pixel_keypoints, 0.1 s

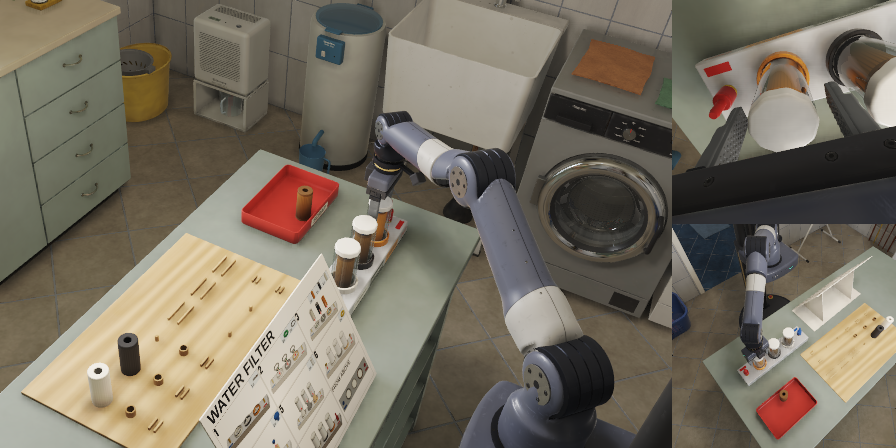R 102 -34 1747, -11 77 63, -41 54 -73, 78. Base. Camera 1198, 10 -76 -64

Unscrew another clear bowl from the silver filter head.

R550413499550459499534492499
